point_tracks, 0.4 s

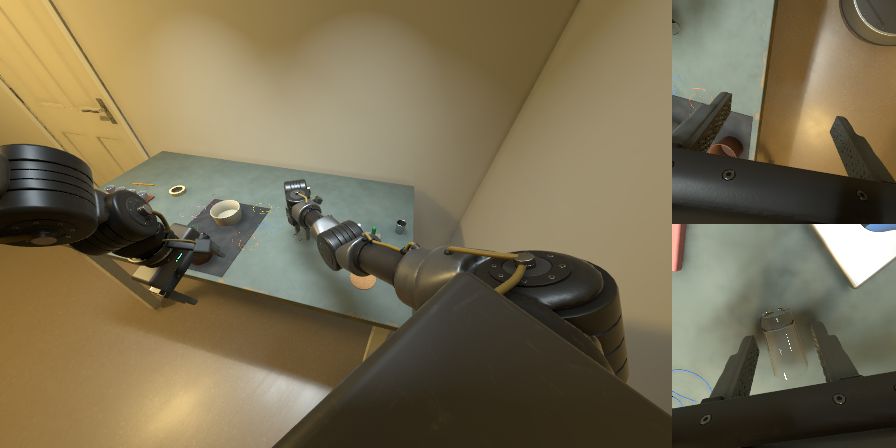R -136 36 906, 0 72 70, 72 48 -49, 52. L -281 110 481, 12 54 83, -29 82 -49, 97. Camera 685, 0 -71 -70
0: (298.0, 209.4, 0.822)
1: (295.7, 227.5, 0.924)
2: (307.4, 236.5, 0.888)
10: (161.4, 249.7, 0.381)
11: (187.4, 301.4, 0.452)
12: (219.1, 250.3, 0.510)

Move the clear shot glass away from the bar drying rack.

0: (298.3, 211.0, 0.828)
1: (298.0, 230.3, 0.923)
2: (305.4, 236.1, 0.900)
10: (161.5, 249.8, 0.381)
11: (187.5, 301.4, 0.452)
12: (219.1, 250.4, 0.510)
